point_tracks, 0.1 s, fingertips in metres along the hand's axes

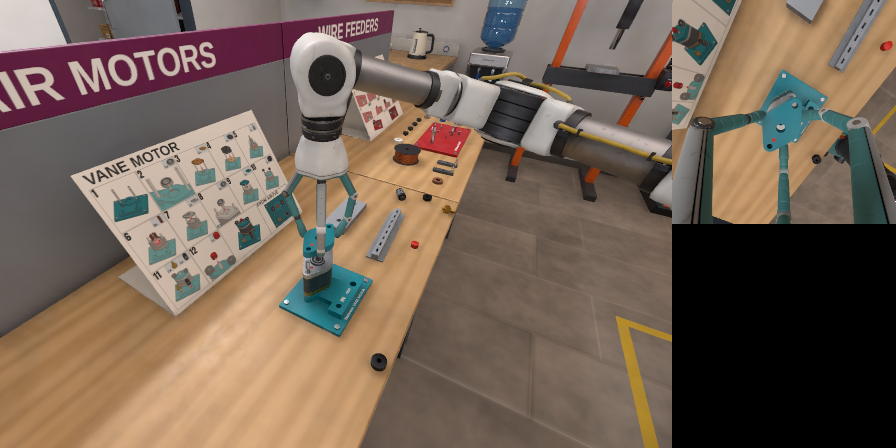R -28 28 587, -3 79 61, 88 31 -35, 57, tips 0 -37 199, 31 16 199, -29 16 199. Base. Camera 1377, 4 -79 -61
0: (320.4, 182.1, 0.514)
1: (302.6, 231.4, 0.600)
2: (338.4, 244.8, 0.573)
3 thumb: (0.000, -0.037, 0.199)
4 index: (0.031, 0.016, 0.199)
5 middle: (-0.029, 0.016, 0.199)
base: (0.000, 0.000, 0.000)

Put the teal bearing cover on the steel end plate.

0: (320.3, 183.1, 0.515)
1: (306.0, 233.5, 0.599)
2: (334.8, 244.3, 0.577)
3 thumb: (0.000, -0.025, 0.197)
4 index: (0.020, 0.006, 0.196)
5 middle: (-0.019, 0.006, 0.196)
